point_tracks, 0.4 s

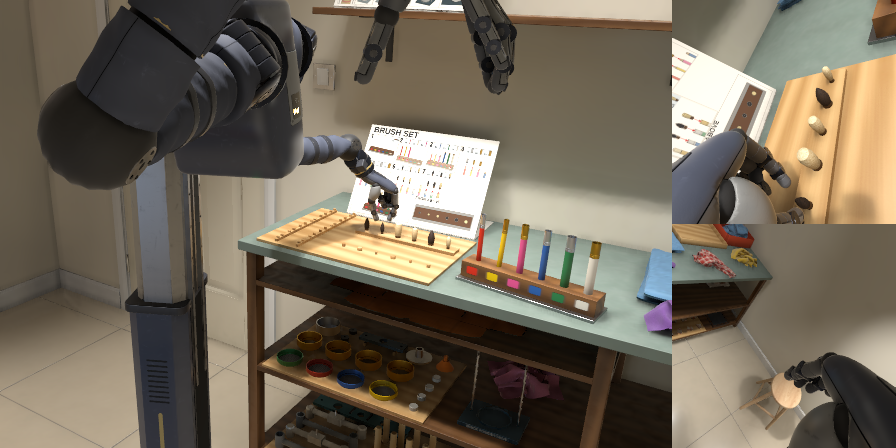R 85 -137 586, -3 94 33, 100 6 -7, 96, tips 15 -12 123, 21 106 124, 4 106 125, -13 107 122, -28 104 102. L 133 -22 1810, -3 94 33, -99 2 -15, 11, tips 15 -28 125, 16 -66 126, 6 -44 74, -10 -40 66, -22 -39 60. Base. Camera 643, 3 -94 -33
0: (439.5, -70.7, 0.546)
1: (364.5, 70.3, 0.590)
2: (492.3, 76.0, 0.581)
3: (0.015, -0.012, 0.123)
4: (0.021, 0.106, 0.124)
5: (0.004, 0.106, 0.125)
6: (-0.013, 0.107, 0.122)
7: (-0.028, 0.104, 0.102)
10: (384.6, 174.1, 1.771)
11: (376.7, 215.4, 1.807)
12: (387.5, 215.2, 1.812)
13: (0.015, -0.028, 0.125)
14: (0.016, -0.066, 0.126)
15: (0.006, -0.044, 0.074)
16: (-0.010, -0.040, 0.066)
17: (-0.022, -0.039, 0.060)
base: (0.000, 0.000, 0.000)

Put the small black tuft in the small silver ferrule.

0: (440.1, -70.7, 0.546)
1: (365.0, 70.1, 0.590)
2: (492.7, 75.9, 0.582)
10: (384.1, 183.4, 1.779)
11: (376.5, 224.2, 1.817)
12: (386.6, 224.0, 1.821)
13: (0.015, -0.030, 0.124)
14: (0.016, -0.064, 0.126)
15: (0.006, -0.044, 0.075)
17: (-0.021, -0.039, 0.060)
